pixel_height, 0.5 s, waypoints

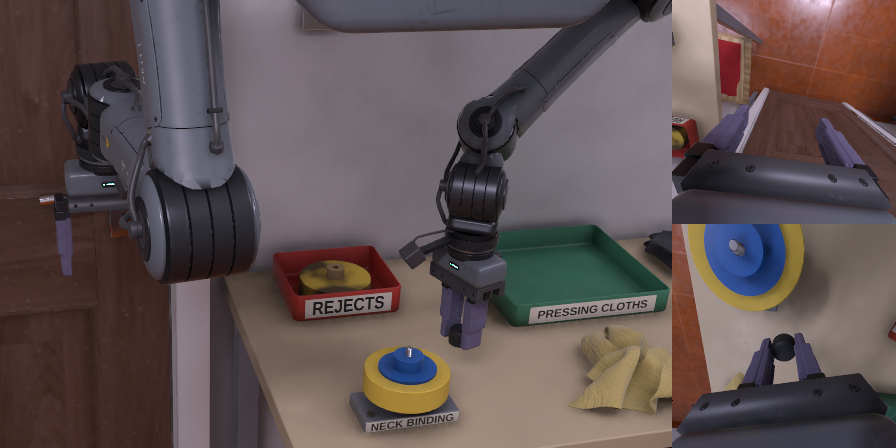R 205 738 1275, 0 100 0, -58 0 81, 31. L -243 601 1180, 0 100 0, -96 0 -28, 94. Base. Camera 819, 2 42 91, 100 -5 0

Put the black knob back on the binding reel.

R420310147500473500470 L110257219
